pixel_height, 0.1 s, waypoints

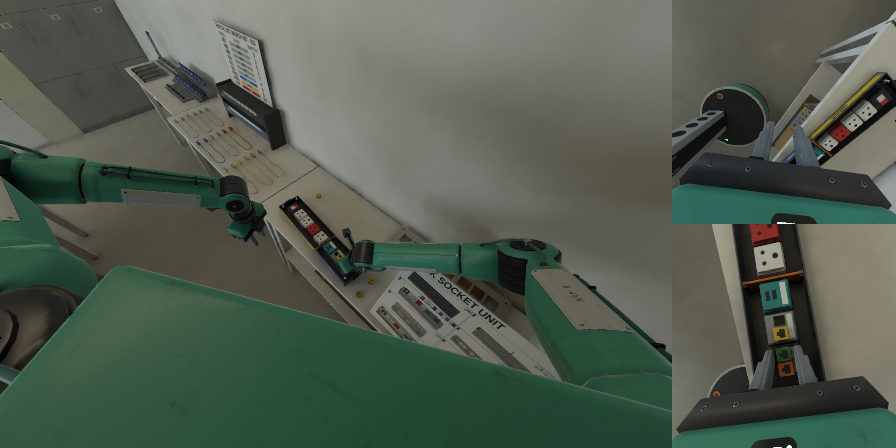R 37 799 375, -26 91 32, 78 0 63, 29. L -253 623 376, 0 100 0, 37 0 93, 29. Base. Head 14 55. Camera 857, 0 82 57, 100 0 0

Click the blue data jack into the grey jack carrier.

R345259073500500499500 L257237234501500501500 B500499501 E498499
